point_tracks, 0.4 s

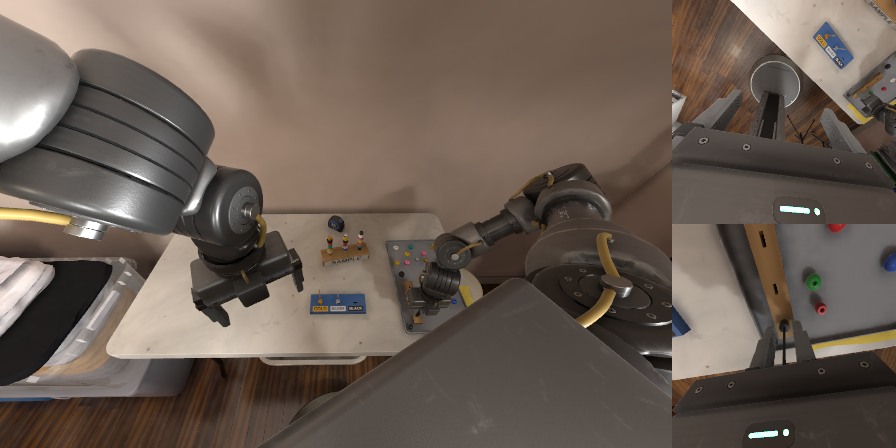R 268 280 733, 0 68 73, 100 -2 2, 24. L -117 122 365, 0 68 73, 88 -35 32, 110. Base. Camera 780, 0 -68 -73
0: (429.5, 293.1, 0.645)
1: (411.3, 310.2, 0.733)
2: (425.0, 309.9, 0.733)
10: (238.7, 255.8, 0.277)
11: (299.6, 281.4, 0.386)
12: (219.5, 318.3, 0.344)
base: (0.000, 0.000, 0.000)

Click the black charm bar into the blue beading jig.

0: (429.3, 293.8, 0.648)
1: (411.1, 310.8, 0.735)
2: (424.7, 310.4, 0.736)
10: (238.4, 255.8, 0.277)
11: (299.4, 281.5, 0.386)
12: (219.3, 318.4, 0.344)
